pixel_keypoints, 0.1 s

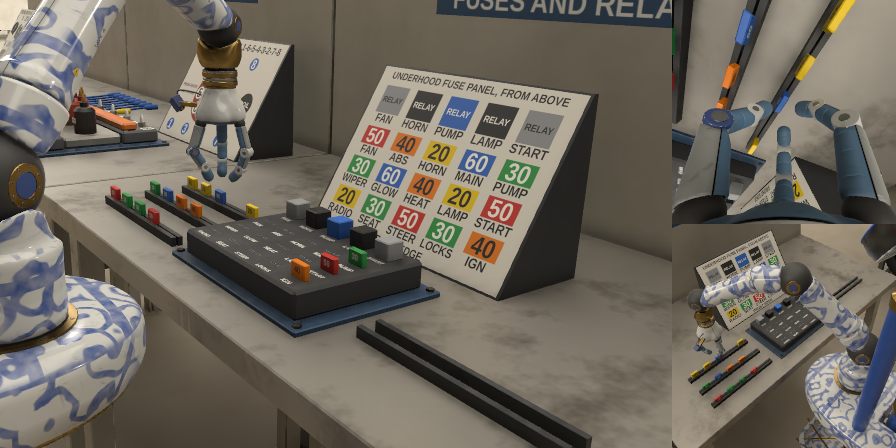R -203 -92 1326, -3 96 29, 80 -15 57, 31, tips 0 -24 146, 20 12 146, -20 12 147. Base. Camera 1258, 3 -96 -29

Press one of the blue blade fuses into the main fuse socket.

R384321500372424499399419501t500500500i500500500m500500500
